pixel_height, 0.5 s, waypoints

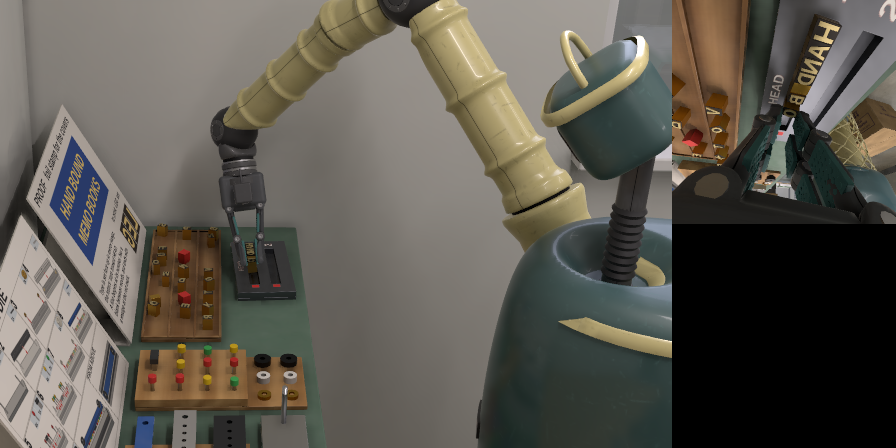R -103 944 1808, 18 88 -45, 98 -13 15, 16. Base. Camera 997, 2 43 90, 100 -5 0

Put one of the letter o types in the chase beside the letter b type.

R253256047498500515484 B500500500
